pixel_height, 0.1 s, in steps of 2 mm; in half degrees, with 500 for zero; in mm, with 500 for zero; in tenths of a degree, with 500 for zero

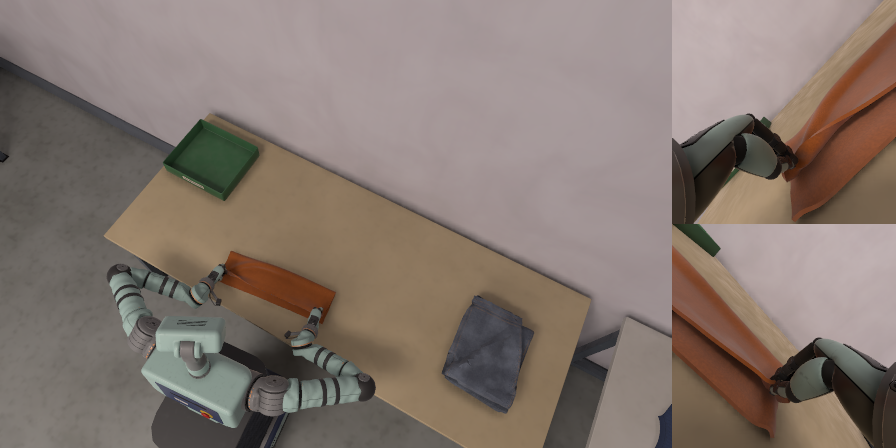R -40 1902 528, 18 89 42, 35 -46 82, 0, tips 12 32 105, 18 40 105, 3 40 107. L -436 1905 705, 18 89 41, -36 45 -82, 0, tips 10 -36 103, 17 -34 102, 2 -44 108. Base. Camera 2741, 2 90 44, 100 -2 0

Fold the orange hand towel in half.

R317314418t504533483i497480489m502487492 L224272416500500500501t507473485i499513492m503517490 B500500500
